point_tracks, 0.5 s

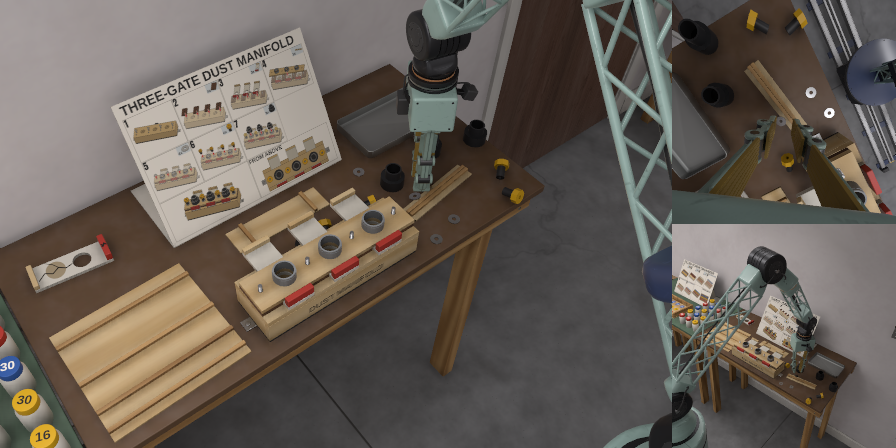R 175 -102 1444, 1 66 75, 1 75 -66, 31. Camera 1117, 1 -64 -77
0: (425.5, 128.6, 1.354)
1: (419.2, 164.7, 1.461)
2: (421.3, 182.1, 1.427)

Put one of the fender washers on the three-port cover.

0: (420.7, 127.2, 1.361)
1: (419.7, 164.1, 1.466)
2: (412.5, 180.2, 1.435)
